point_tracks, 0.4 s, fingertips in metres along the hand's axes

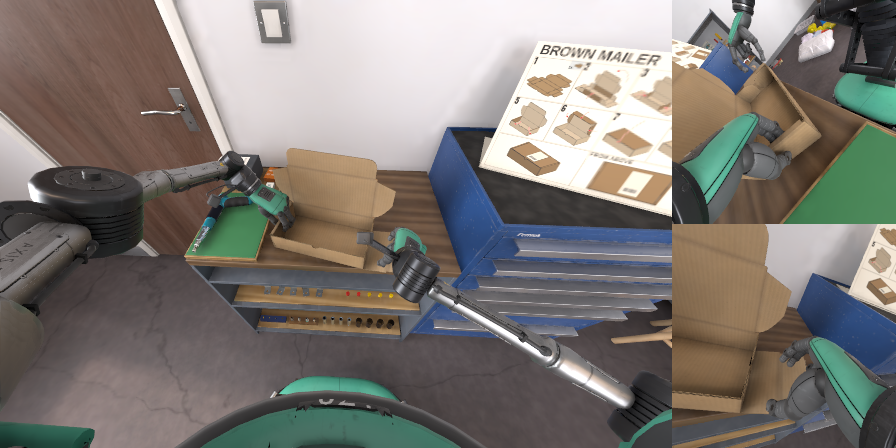R 134 69 584, -19 36 91, 53 -75 40, 61, tips 15 9 124, 23 84 125, 6 85 125, -10 40 66, -22 39 60. L -175 4 702, 8 62 78, -93 -23 28, 3, tips 16 -46 121, 23 -65 124, 5 -64 124, -10 -44 57, -22 -41 51. Base. Head 3 45. Camera 1349, 0 -65 -76
0: (409.4, 235.5, 0.475)
1: (379.5, 262.1, 0.568)
2: (393.1, 237.5, 0.601)
3 thumb: (0.015, 0.009, 0.124)
4 index: (0.023, 0.084, 0.125)
5 middle: (0.006, 0.085, 0.125)
6 ring: (-0.010, 0.040, 0.066)
7 little: (-0.022, 0.039, 0.060)
10: (267.3, 197.1, 0.609)
11: (276.1, 223.5, 0.705)
12: (282.5, 225.2, 0.699)
13 thumb: (0.016, -0.046, 0.121)
14 index: (0.023, -0.065, 0.124)
15 middle: (0.005, -0.064, 0.124)
16 ring: (-0.010, -0.044, 0.057)
17 little: (-0.022, -0.041, 0.051)
base: (0.000, 0.000, 0.000)
head: (0.055, 0.791)

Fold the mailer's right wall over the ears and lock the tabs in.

0: (409.4, 235.4, 0.475)
1: (379.6, 262.1, 0.568)
2: (393.1, 237.4, 0.601)
6 ring: (-0.010, 0.041, 0.066)
7 little: (-0.021, 0.039, 0.060)
10: (263.2, 195.3, 0.612)
11: (273.1, 221.3, 0.710)
12: (278.6, 222.8, 0.705)
13 thumb: (0.020, -0.074, 0.105)
14 index: (0.021, -0.051, 0.120)
15 middle: (0.006, -0.049, 0.117)
16 ring: (-0.010, -0.043, 0.057)
